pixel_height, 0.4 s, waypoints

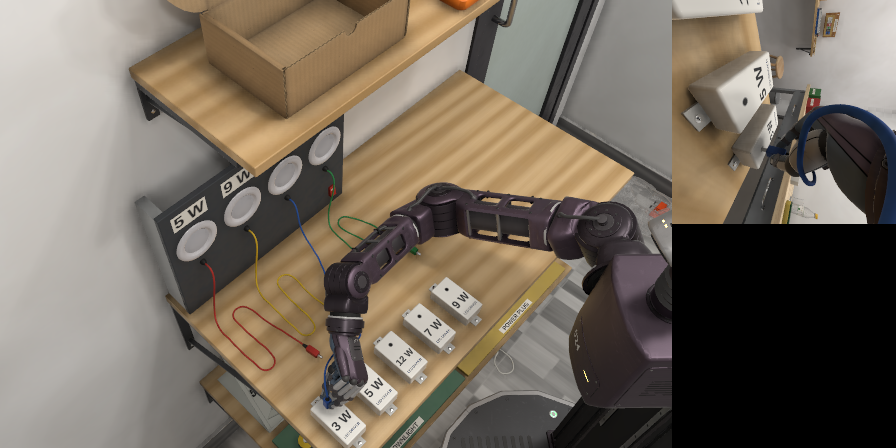R -3 1076 425, -56 66 -51, 64 -5 -77, 2, tips 14 29 104, 14 49 106, 5 38 53, -9 36 47, -18 35 43. Base. Camera 1132, 1 81 59, 100 -1 0

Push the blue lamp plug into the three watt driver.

R328398055499500499499t503518493i502483493m500500500r500500500l500500500 B500500500
